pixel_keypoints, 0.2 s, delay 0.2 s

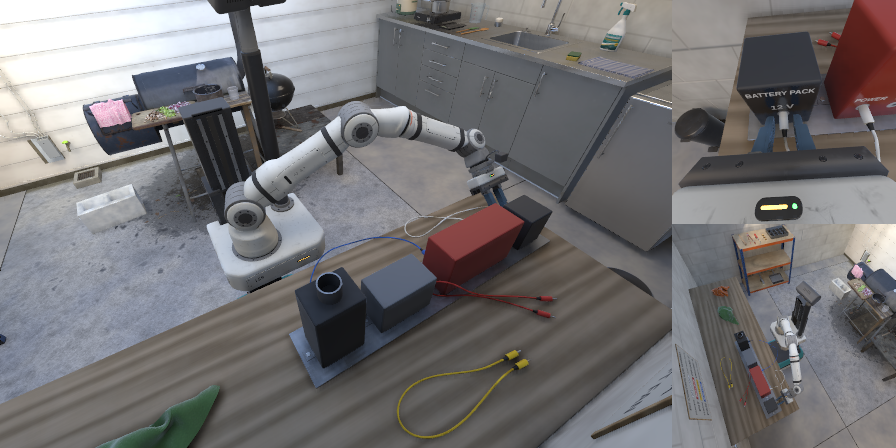R 499 -43 933, 41 91 -4, -86 37 -34, 26. Base. Camera 1596, -4 -72 -69

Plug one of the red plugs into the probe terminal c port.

R646416493669465494656474491 B500500500
